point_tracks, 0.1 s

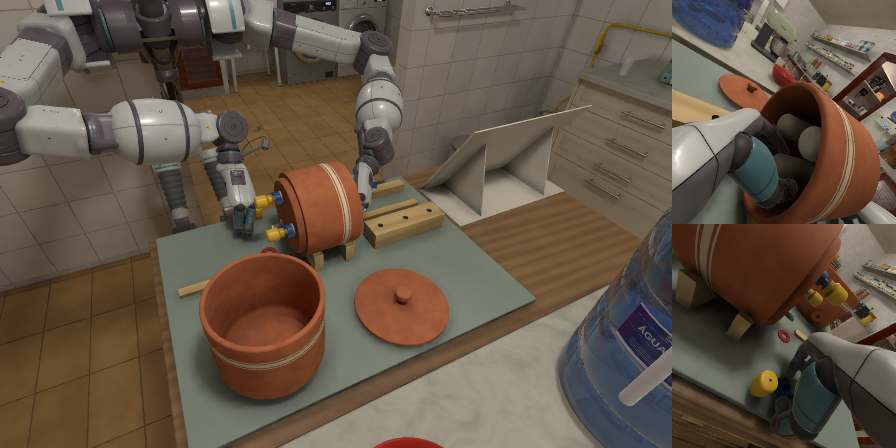R -249 9 980, -17 79 58, 35 60 -72, 20, tips 24 30 133, 25 86 135, 8 54 93. L -32 -35 928, -86 50 -5, -43 -68 59, 41, tips 22 -28 153, 30 -88 154, 6 -90 154. Base. Camera 656, 2 -77 -64
0: (242.5, 187.8, 0.910)
1: (240.0, 221.8, 0.994)
2: (242.6, 230.8, 0.965)
3: (0.024, 0.030, 0.133)
4: (0.025, 0.086, 0.135)
5: (0.008, 0.054, 0.093)
10: (363.4, 185.4, 0.934)
11: (317.5, 201.2, 0.946)
12: (327.4, 217.3, 0.910)
13: (0.022, -0.028, 0.153)
14: (0.030, -0.088, 0.154)
15: (0.006, -0.090, 0.154)
base: (0.000, 0.000, 0.000)

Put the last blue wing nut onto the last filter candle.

0: (242.5, 187.6, 0.910)
1: (240.0, 221.6, 0.994)
2: (242.5, 230.6, 0.966)
4: (0.025, 0.086, 0.136)
10: (363.5, 185.4, 0.934)
11: (318.7, 203.0, 0.941)
12: (326.2, 215.2, 0.914)
13: (0.025, -0.055, 0.145)
14: (0.029, -0.070, 0.149)
15: (0.006, -0.080, 0.151)
